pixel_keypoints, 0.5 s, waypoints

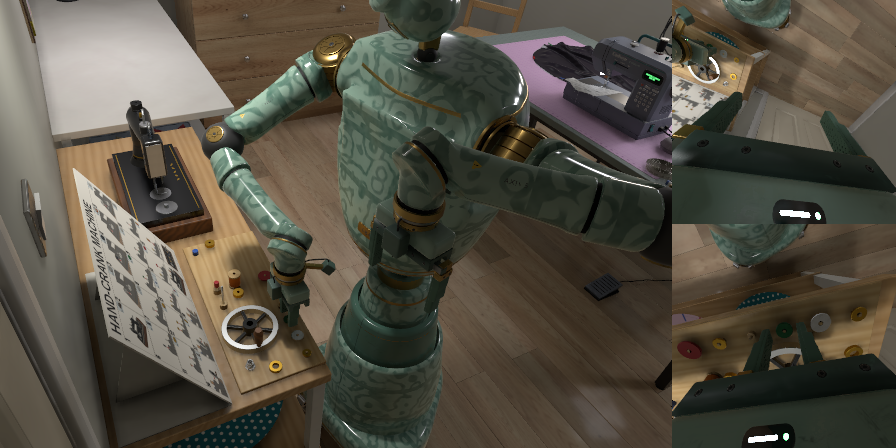R -106 202 1171, -7 78 62, 45 58 -68, 35. L 101 84 791, -7 77 63, 64 52 -57, 110. Base. Camera 940, 7 -77 -63

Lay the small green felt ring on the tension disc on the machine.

R452580504448623504457649504 L578489500
